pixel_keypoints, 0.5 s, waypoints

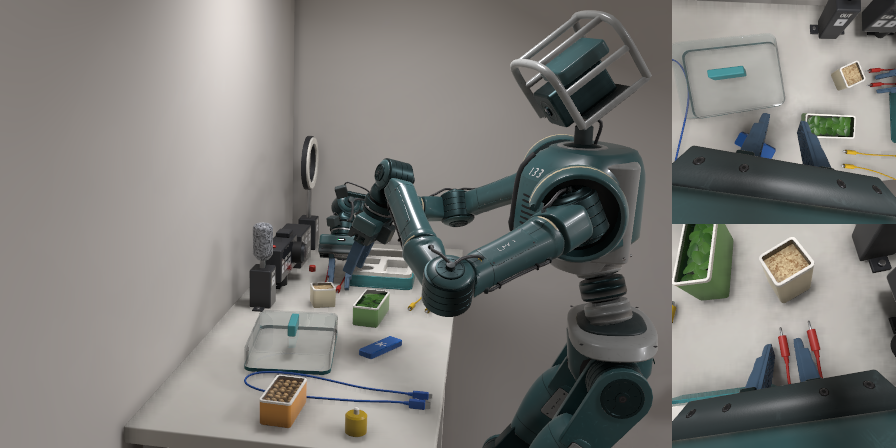R 7 146 2070, -9 93 -36, -99 -5 11, 28. L 38 82 1748, -37 85 39, 43 -22 88, 40. Base. Camera 666, 2 -97 -25

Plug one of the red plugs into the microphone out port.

R506524501512593501492592501 L531491501515560502502571502 B500500500
